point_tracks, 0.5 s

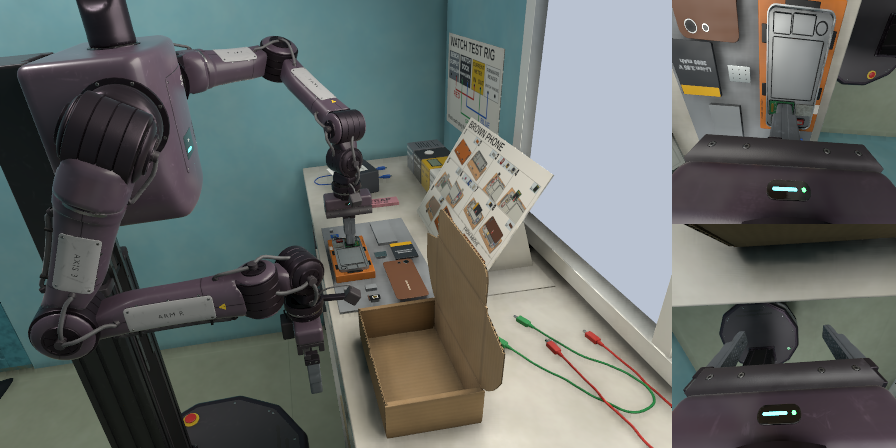R -45 260 890, 8 88 47, 17 45 -88, 110. L 36 35 1182, 8 88 47, -99 13 -8, 0. Base. Camera 1395, -8 -88 -47
0: (304.0, 310.7, 0.834)
1: (307.0, 338.5, 0.947)
2: (315.6, 387.5, 0.833)
10: (345.9, 193.4, 1.126)
11: (345.3, 237.7, 1.181)
12: (353.2, 236.6, 1.183)
base: (0.000, 0.000, 0.000)

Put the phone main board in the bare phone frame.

0: (304.1, 310.8, 0.834)
1: (307.1, 338.5, 0.947)
2: (315.7, 387.6, 0.833)
10: (345.9, 194.3, 1.127)
11: (345.3, 238.4, 1.183)
12: (353.3, 237.3, 1.184)
